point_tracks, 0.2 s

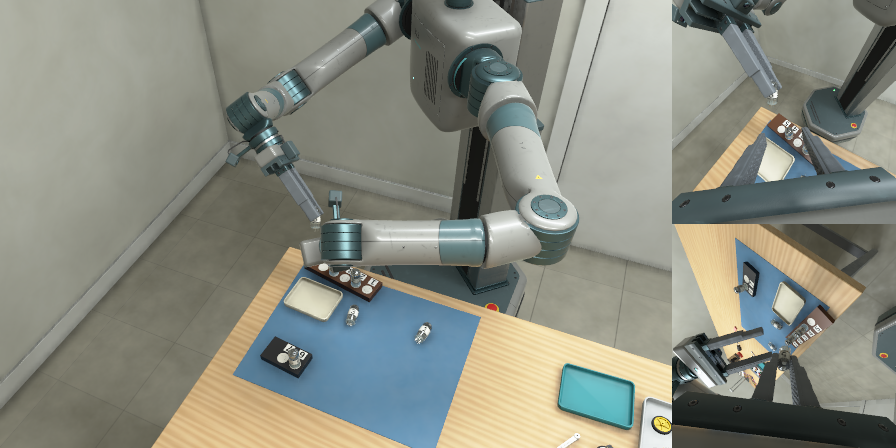R -47 -24 1273, 56 83 4, 22 -19 96, 21. L -12 58 1228, -9 11 99, 97 -21 11, 65. Camera 1891, -5 -71 -70
0: (282.2, 165.9, 1.268)
1: (311.0, 213.8, 1.253)
2: (315.8, 210.5, 1.292)
10: (334.2, 247.3, 1.109)
11: (349.0, 246.6, 1.232)
12: (309.4, 255.4, 1.223)

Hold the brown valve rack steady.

0: (282.5, 162.6, 1.270)
1: (309.5, 211.9, 1.267)
2: (315.2, 207.1, 1.298)
10: (348.5, 246.2, 1.122)
11: (357.7, 249.5, 1.246)
12: (320.7, 263.6, 1.229)
